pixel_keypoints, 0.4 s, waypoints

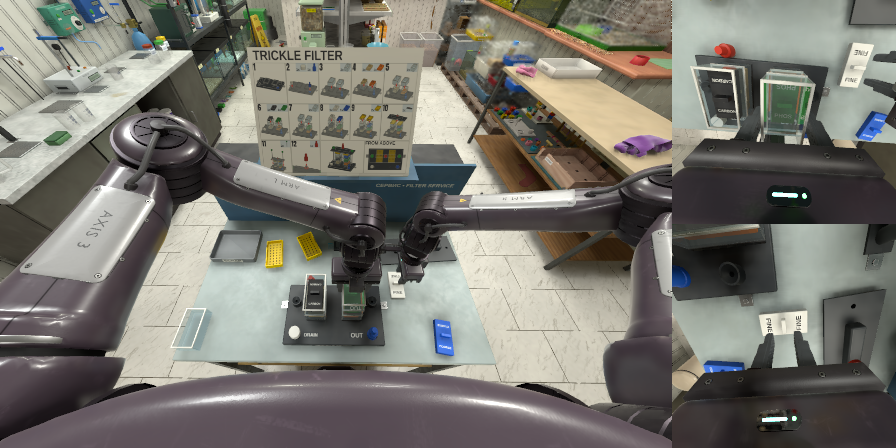R 199 157 685, 0 61 79, 1 -79 61, 28. L 46 167 593, 0 61 79, 100 1 -1, 58. Base. Head 0 52. Camera 723, 0 -61 -79

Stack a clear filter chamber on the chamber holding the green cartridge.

R574546500565586500562564500 L519561501533593501500592501 B500500500 E499500
